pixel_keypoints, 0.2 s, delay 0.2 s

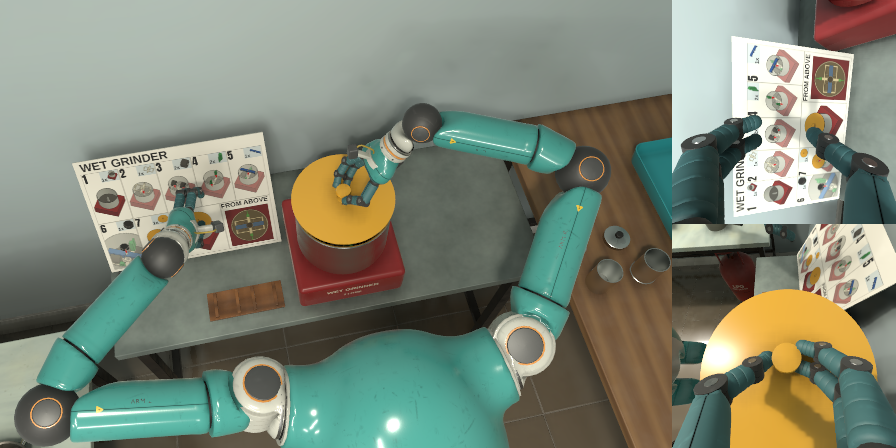R 19 -66 1266, -58 50 64, -23 -86 46, 20, tips 0 -18 144, 12 21 146, -12 16 145. L -289 -27 1288, 5 -37 93, 12 93 36, 48, tips 0 33 145, 12 -32 146, -12 -32 147. Base. Camera 1402, 1 -46 -89

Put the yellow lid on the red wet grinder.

R546411512510466515508451509t500528485i500473488m500478490 L346511500t500500500i500500500m500500500 B500500500
